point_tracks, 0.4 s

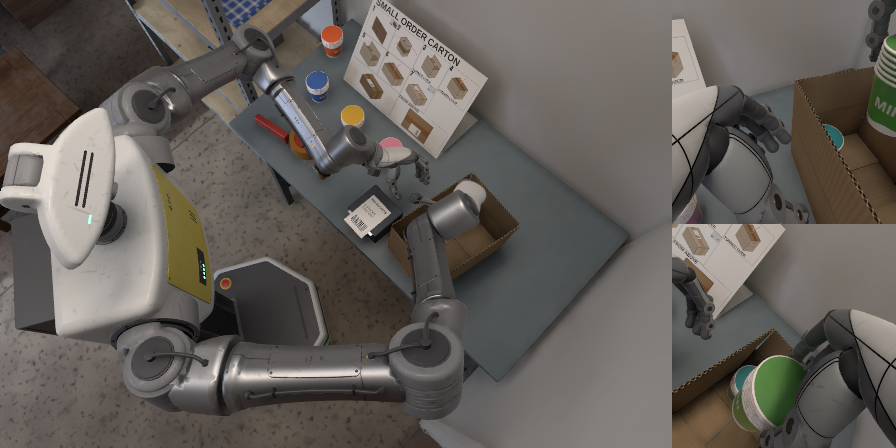R 283 -33 1136, 3 37 93, 59 -75 28, 44, tips 12 10 134, 17 92 136, 7 49 68, -11 47 60. L 198 -97 1257, 36 69 63, -82 55 -14, 64, tips 12 -11 134, 25 -91 136, 7 -91 135, -12 -91 131. Base. Camera 1374, -7 -32 -95
0: (465.9, 186.8, 1.025)
1: (447.3, 219.3, 1.127)
2: (461.5, 199.1, 1.145)
3: (0.012, 0.010, 0.134)
4: (0.017, 0.092, 0.136)
5: (0.007, 0.049, 0.068)
6: (-0.011, 0.047, 0.060)
10: (397.9, 150.2, 1.182)
11: (397.6, 194.9, 1.251)
12: (423.2, 177.5, 1.263)
13: (0.012, -0.011, 0.134)
14: (0.025, -0.091, 0.136)
15: (0.007, -0.091, 0.135)
16: (-0.012, -0.091, 0.131)
base: (0.000, 0.000, 0.000)

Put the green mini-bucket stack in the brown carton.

0: (453.5, 193.2, 1.107)
1: (438.9, 220.5, 1.211)
2: (449.4, 206.2, 1.225)
3: (0.011, 0.021, 0.134)
4: (0.017, 0.081, 0.136)
6: (-0.011, 0.046, 0.061)
10: (398.1, 150.1, 1.182)
11: (397.7, 194.8, 1.252)
12: (423.3, 177.4, 1.264)
16: (-0.011, -0.092, 0.131)
